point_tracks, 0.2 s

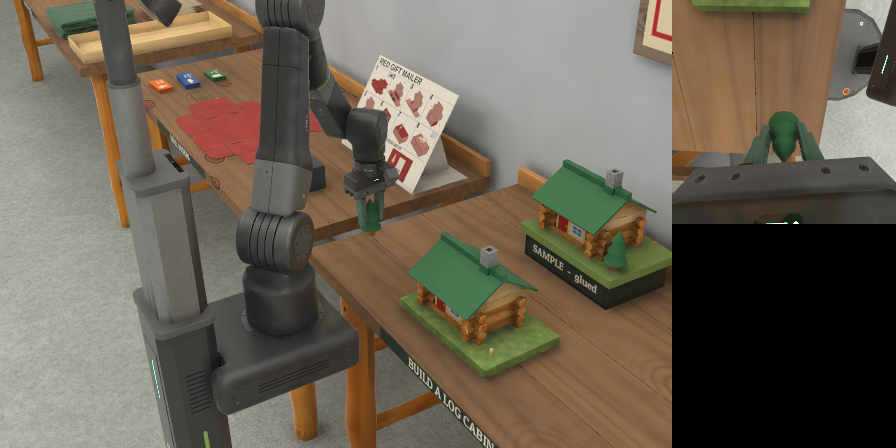R 78 -15 1830, 4 86 51, -81 33 -49, 35. Base. Camera 1036, -4 -86 -50
0: (368.5, 169.3, 1.769)
1: (379.1, 212.6, 1.843)
2: (359.9, 220.5, 1.816)
base: (0.000, 0.000, 0.000)

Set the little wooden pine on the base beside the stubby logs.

0: (381.0, 164.8, 1.699)
1: (385.6, 212.8, 1.765)
2: (378.3, 215.7, 1.755)
